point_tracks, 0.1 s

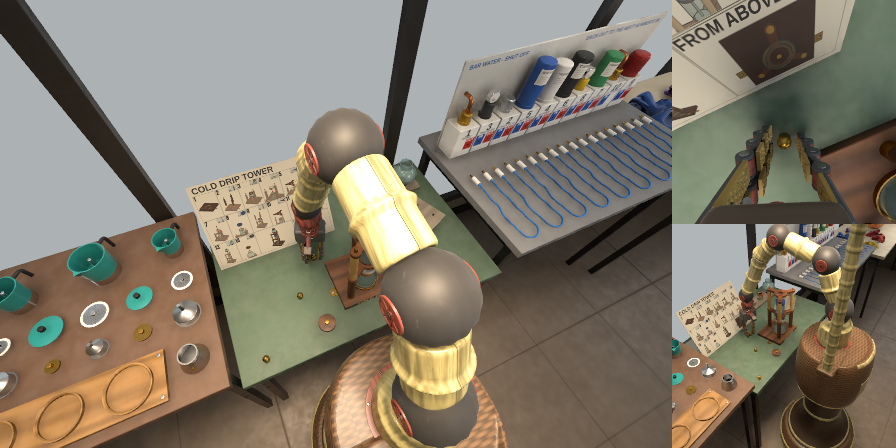R -79 107 1068, 0 58 82, 100 -2 1, 33. Base. Head -23 55. Camera 961, 0 -57 -82
0: (309.8, 235.2, 0.970)
1: (304.5, 254.3, 1.067)
2: (319.9, 254.0, 1.068)
base: (0.000, 0.000, 0.000)
head: (-0.398, 0.957)

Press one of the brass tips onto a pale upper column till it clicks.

0: (309.8, 235.8, 0.970)
1: (304.5, 254.7, 1.068)
2: (319.8, 254.4, 1.068)
